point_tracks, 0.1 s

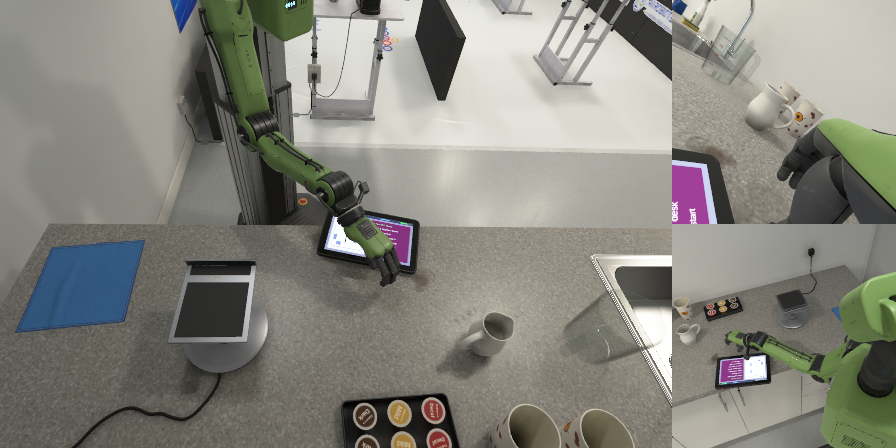R 108 109 826, 18 82 54, 61 34 -72, 45, tips 15 17 125, 21 76 125, 4 76 125, -12 77 122. Camera 1674, 5 -61 -79
0: (374.7, 228.0, 0.761)
1: (371.5, 263.7, 0.849)
2: (390.9, 275.7, 0.803)
3: (0.015, 0.017, 0.125)
4: (0.021, 0.076, 0.125)
5: (0.004, 0.076, 0.125)
6: (-0.012, 0.077, 0.122)

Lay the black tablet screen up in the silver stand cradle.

0: (390.2, 218.2, 0.762)
1: (386.3, 254.8, 0.850)
2: (407.1, 265.3, 0.806)
3: (0.015, 0.018, 0.124)
5: (0.004, 0.077, 0.125)
